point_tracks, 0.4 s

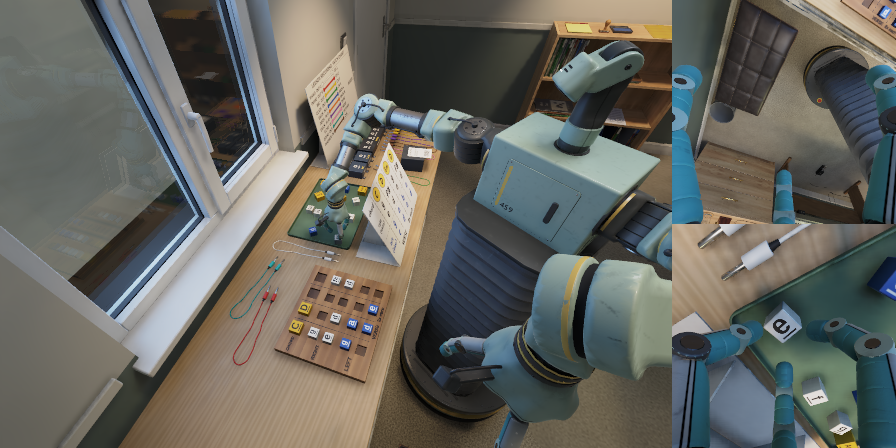R 9 29 1285, 6 69 72, -23 -70 68, 44, tips 0 -30 146, 26 15 146, -26 15 147. L 209 227 413, 6 68 73, -59 -57 58, 142, tips 0 82 147, 71 -41 147, -71 -41 147. Base. Camera 1820, -6 -68 -73
0: (335.3, 208.8, 1.198)
1: (339.0, 236.1, 1.263)
2: (335.3, 224.7, 1.307)
3: (0.000, -0.030, 0.146)
4: (0.026, 0.015, 0.146)
5: (-0.026, 0.015, 0.147)
10: (533.0, 365.2, 0.326)
11: (447.1, 348.7, 0.460)
12: (558.7, 461.1, 0.366)
13: (0.000, 0.082, 0.147)
14: (0.071, -0.041, 0.147)
15: (-0.071, -0.041, 0.147)
base: (0.000, 0.000, 0.000)

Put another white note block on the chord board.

0: (336.1, 214.7, 1.218)
1: (339.5, 241.0, 1.284)
2: (335.8, 229.5, 1.327)
10: (532.7, 365.6, 0.326)
11: (446.8, 348.8, 0.460)
12: (558.3, 461.4, 0.366)
